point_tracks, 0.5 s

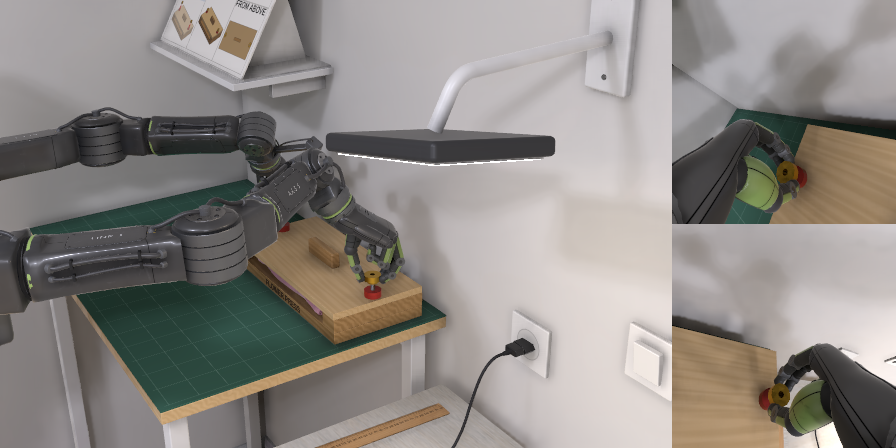R 62 85 1546, 1 91 41, 100 -5 8, 21, tips 16 28 124, 24 64 125, 7 63 125, -11 43 56, -22 42 51. L -105 -26 1814, 3 91 41, -17 40 -90, 20, tips 15 -28 124, 24 -61 125, 7 -65 125, -10 -43 56, -22 -42 51. Base. Camera 805, -3 -91 -40
0: (372.1, 208.4, 1.497)
1: (359.7, 274.0, 1.545)
2: (383.8, 272.7, 1.548)
3: (0.016, 0.028, 0.124)
4: (0.024, 0.064, 0.125)
5: (0.007, 0.063, 0.125)
6: (-0.011, 0.043, 0.056)
7: (-0.022, 0.042, 0.051)
10: (278.9, 153.0, 1.766)
11: (279.8, 214.1, 1.796)
12: (284.2, 206.1, 1.832)
13: (0.015, -0.028, 0.124)
14: (0.024, -0.061, 0.125)
15: (0.007, -0.065, 0.125)
16: (-0.010, -0.043, 0.056)
17: (-0.022, -0.042, 0.051)
base: (0.000, 0.000, 0.000)

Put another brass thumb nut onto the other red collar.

0: (371.6, 210.5, 1.499)
1: (363.7, 275.7, 1.548)
2: (379.1, 274.9, 1.550)
3: (0.017, 0.047, 0.118)
4: (0.022, 0.053, 0.122)
5: (0.006, 0.055, 0.122)
10: (278.4, 154.2, 1.766)
11: (280.1, 213.7, 1.804)
12: (282.9, 208.6, 1.826)
13: (0.016, -0.043, 0.120)
14: (0.022, -0.054, 0.123)
15: (0.006, -0.056, 0.122)
16: (-0.011, -0.043, 0.056)
17: (-0.022, -0.042, 0.050)
